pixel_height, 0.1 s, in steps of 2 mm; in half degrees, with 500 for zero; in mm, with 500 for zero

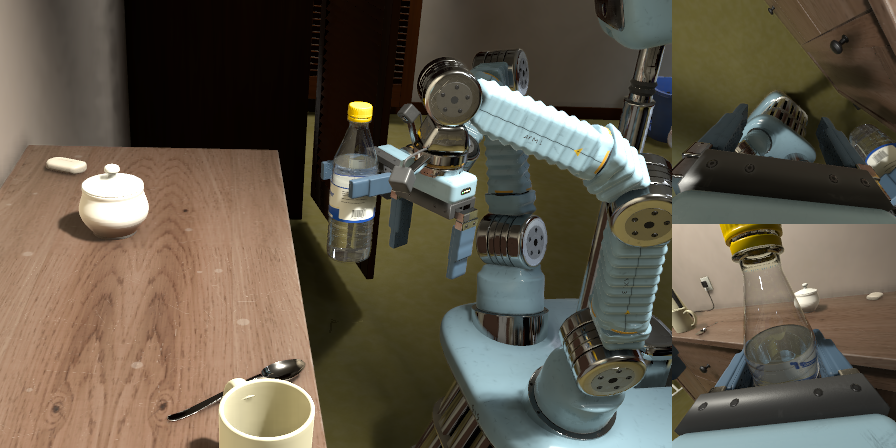R 42 468 1151, -85 2 -53, -53 0 85, 72. L 155 485 950, 0 100 1, -67 -1 75, 94. Camera 1398, 3 43 90, 100 -7 0

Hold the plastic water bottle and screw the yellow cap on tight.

R336143493500500500495 L426251457500500500500
